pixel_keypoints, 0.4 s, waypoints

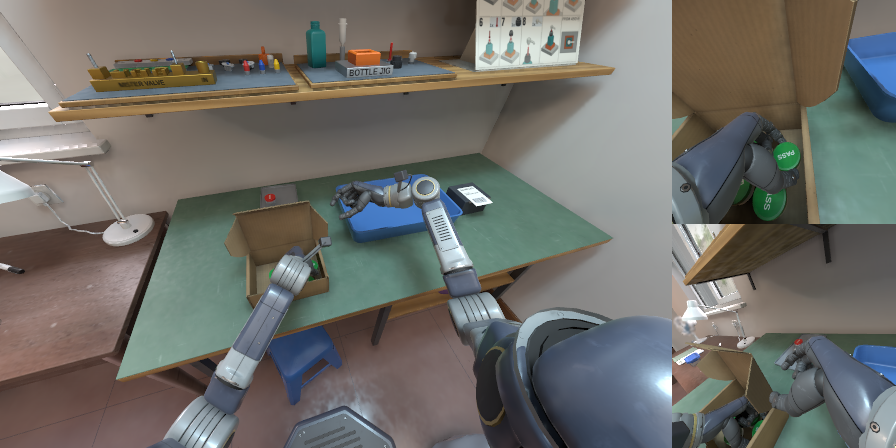R 7 -43 650, -79 59 13, -46 -73 50, 23, tips 15 20 124, 15 73 125, 6 43 74, -10 40 66, -21 39 59. L -81 133 715, 34 48 81, 59 56 -58, 25, tips 15 -19 124, 15 -74 125, 6 -44 64, -10 -41 57, -22 -41 52. Base. Head -16 44. Camera 622, 0 -72 -70

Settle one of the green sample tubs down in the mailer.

R535438500504482503499470497t500500500i500500499m499500500r500501500l500500500 L454541499475566507470557495t500501500i500499500m500500500r500500500l500500500 B500500500
